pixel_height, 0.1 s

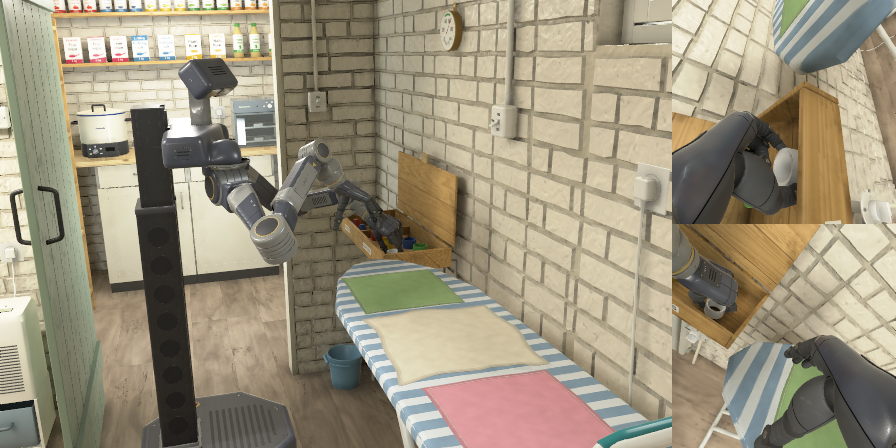R 42 474 1718, 0 100 0, 97 0 23, 96, tips 15 -12 123, 21 106 124, 4 106 125, -13 107 122, -28 104 102. L 162 624 1924, 34 93 14, -65 12 75, 26, tips 15 -18 124, 15 -74 125, 6 -44 66, -10 -40 59, -21 -39 53. Base. Camera 651, -1 26 96, 100 3 0

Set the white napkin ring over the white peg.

R356224177 L393242057500500500485t500488498i501512498m500500498r500499498l500499499 B500500500
